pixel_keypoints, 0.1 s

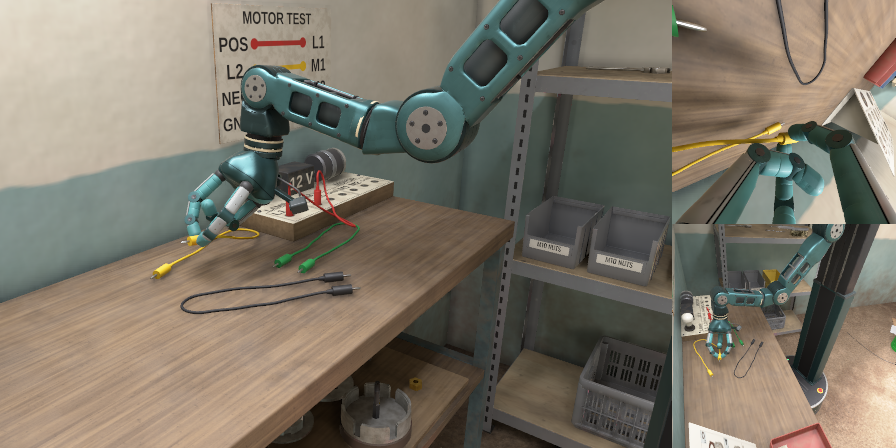R -197 20 818, -57 80 -21, -47 -51 -72, 21, tips 0 29 105, 13 7 150, -11 6 149. Base. Camera 359, 1 -94 -34

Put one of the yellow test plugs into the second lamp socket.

R428422495377514494367498509i481489488m517490488 B500500500
